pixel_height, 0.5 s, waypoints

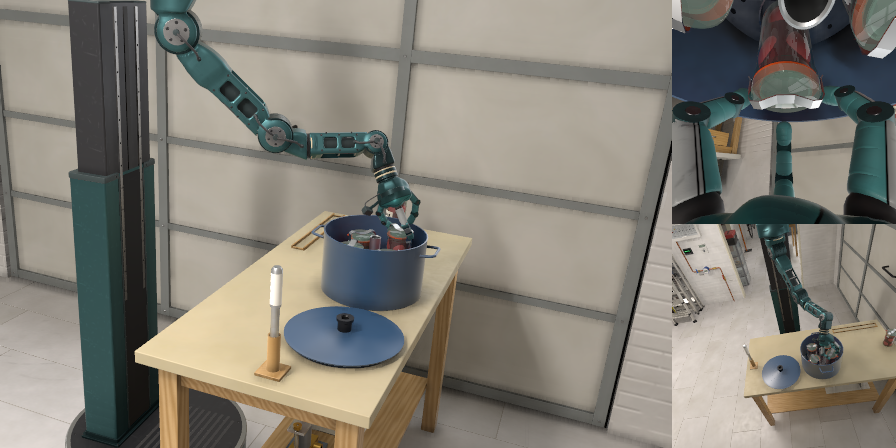R 237 611 1766, 44 86 28, -10 -26 96, 59, tips 0 -47 152, 45 26 152, -12 7 144. Base. Camera 793, 2 33 94, 100 -7 0

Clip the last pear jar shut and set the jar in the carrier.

R405227172500500500487t500523495i469483492m495503502 B500500500
